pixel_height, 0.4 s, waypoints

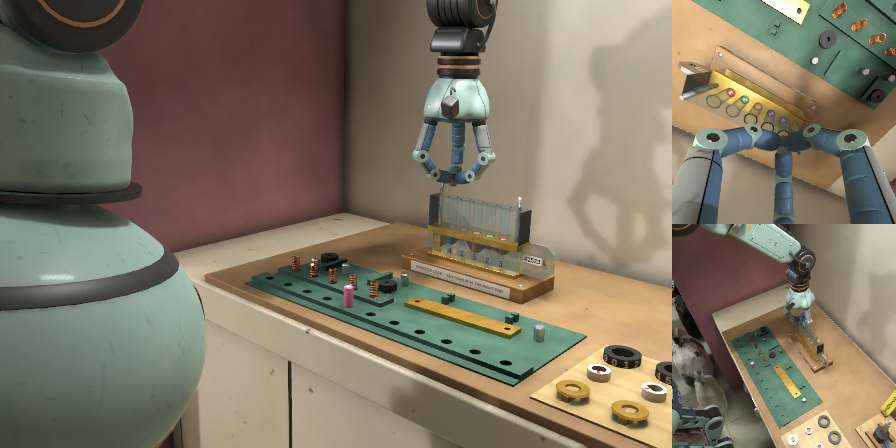R 170 202 985, 0 100 -1, -70 1 71, 7, tips 0 -13 132, 9 5 132, -10 6 132. Base. Camera 341, 0 26 97, 100 -1 0

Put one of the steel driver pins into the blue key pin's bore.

R452184133501499500493t500505497i493495495m506496496 B500500500
